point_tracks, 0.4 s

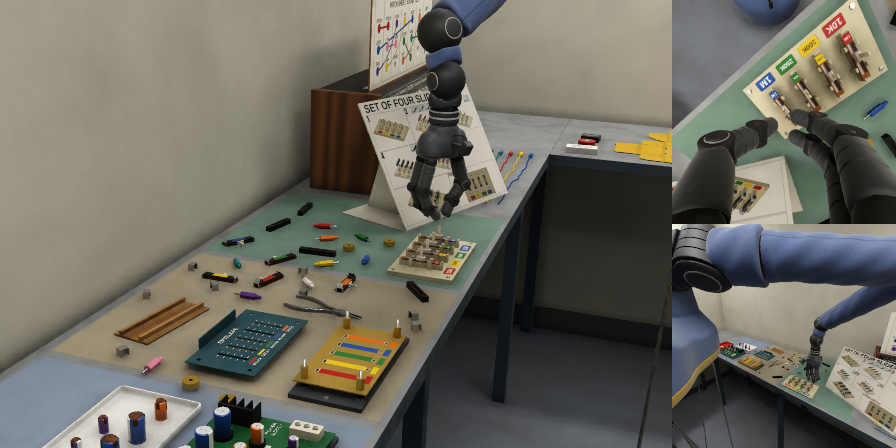R 212 -33 1763, -2 95 31, -88 13 -45, 14, tips 0 -19 177, 15 17 178, -15 17 178. Base. Camera 1465, 2 -95 -32
0: (441.0, 150.1, 1.725)
1: (444.6, 205.9, 1.771)
2: (431.1, 207.9, 1.755)
3: (0.000, -0.019, 0.177)
4: (0.015, 0.017, 0.178)
5: (-0.015, 0.017, 0.178)
base: (0.000, 0.000, 0.000)

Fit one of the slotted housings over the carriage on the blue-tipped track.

0: (440.9, 150.2, 1.725)
1: (467.6, 202.4, 1.797)
2: (406.8, 211.7, 1.728)
3: (0.000, -0.083, 0.179)
4: (0.015, 0.083, 0.180)
5: (-0.015, 0.079, 0.181)
